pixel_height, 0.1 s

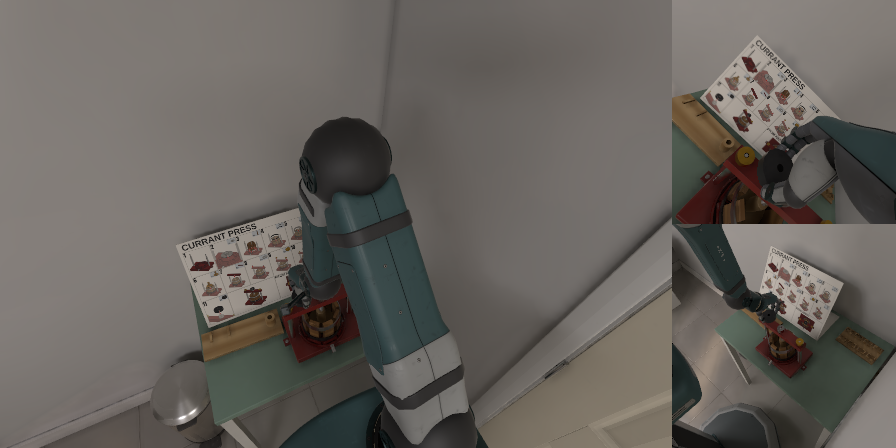R -93 768 467, -1 100 -1, -44 0 90, 46, tips 16 16 124, 24 76 125, 7 77 125. Base. Camera 1014, 0 72 69, 100 0 0

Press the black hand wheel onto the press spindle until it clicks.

R314288245501510500486t502533491i498483496m499482495 B500500500
